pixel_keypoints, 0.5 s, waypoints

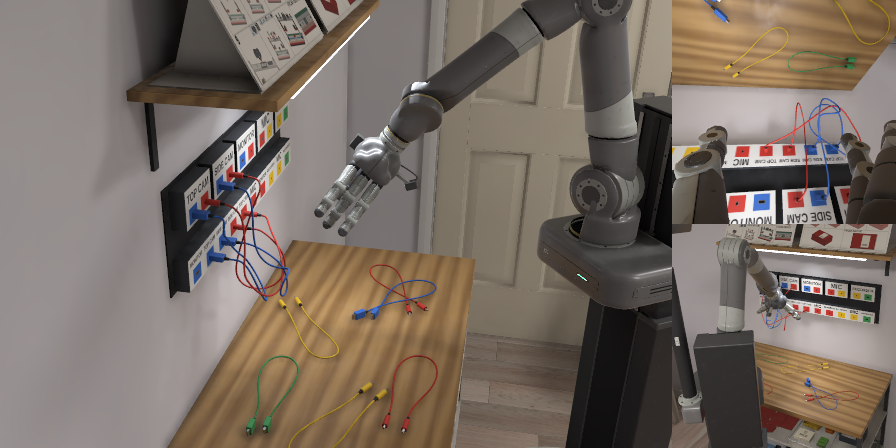R 5 -40 1724, -61 70 37, -16 34 -93, 152, tips 0 -90 177, 30 125 157, 0 90 178, -30 125 157. Base. Camera 1852, 1 -91 -42

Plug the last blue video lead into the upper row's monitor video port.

R536416509505458503495494515t500512499i500501500m500486499r500500500 B500500500
